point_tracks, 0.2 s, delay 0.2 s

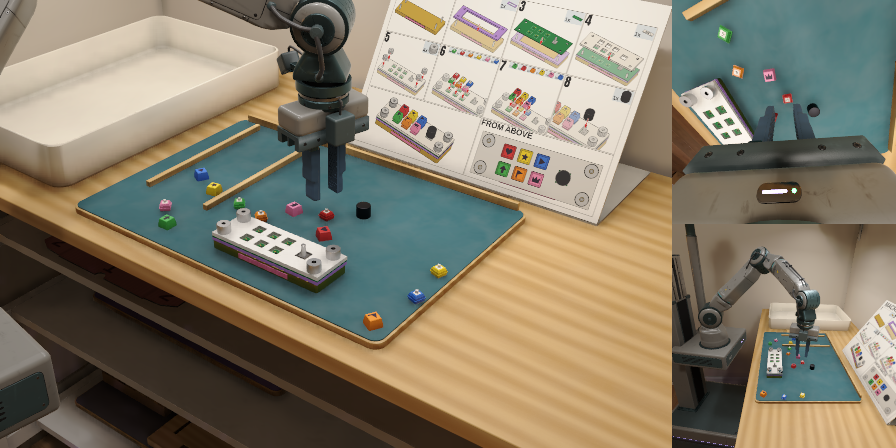R -15 -50 1214, 0 86 51, 79 -31 52, 26. Camera 1428, 0 -86 -52
0: (322.7, 99.9, 1.153)
1: (309.2, 189.9, 1.202)
2: (337.1, 179.9, 1.226)

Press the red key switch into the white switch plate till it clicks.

0: (328.1, 108.0, 1.162)
1: (315.6, 197.5, 1.211)
2: (341.4, 186.3, 1.237)
